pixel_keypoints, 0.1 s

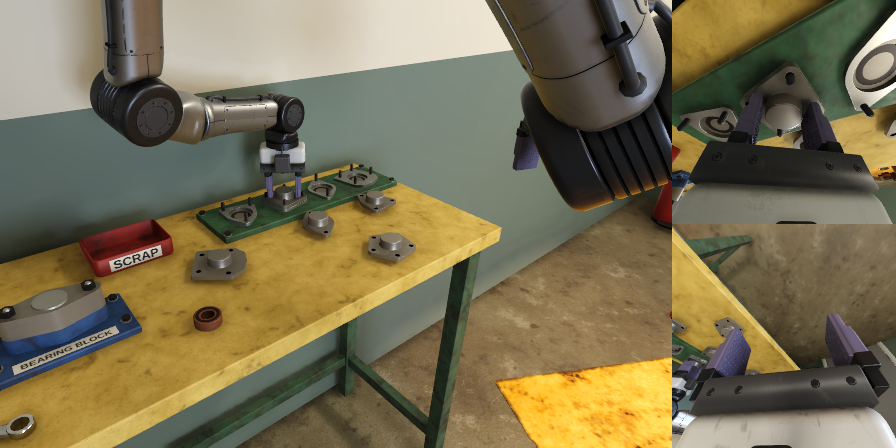R 302 -71 656, -2 88 47, 34 45 -83, 94. L -116 -77 1045, -2 88 47, 100 -2 7, 50. Base. Camera 1323, 2 -88 -47

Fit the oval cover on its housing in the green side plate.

R734294500 L446368498464445498430445498 B500500500
